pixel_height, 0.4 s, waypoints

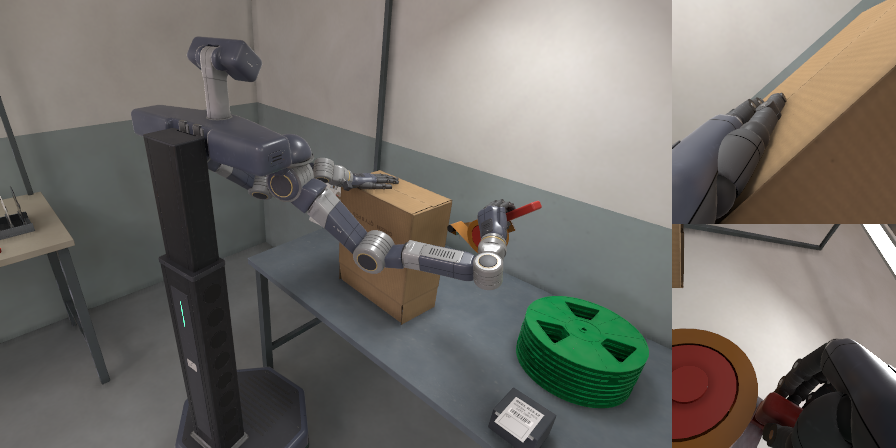R 470 505 1017, 75 16 64, -38 -69 62, 16, tips 15 30 124, 21 62 125, 4 61 125, -12 60 121, -27 59 110. L 156 613 1356, 42 89 18, -82 46 -35, 30, tips 56 -104 75, 27 -143 97, 4 -154 101, -18 -145 97, -40 -122 86. Base. Camera 996, 1 46 89, 100 -2 0

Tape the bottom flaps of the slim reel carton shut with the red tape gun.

R500218489501498502485t503529489i499486495m500495498r501494498l500500500 L374203371499500504497t503502501i498507507m500504503r501503504l500502502 B500500500
